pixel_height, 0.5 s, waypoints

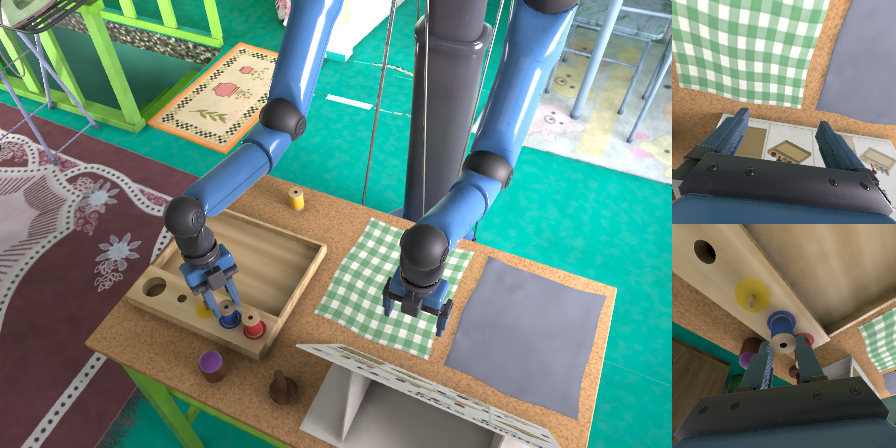R -263 959 596, 17 96 -23, 83 -1 56, 34. L 113 939 545, 0 100 0, 90 0 -44, 94. Base. Camera 1056, -3 77 64, 100 4 0

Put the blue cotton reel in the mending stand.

R225304097500501500512
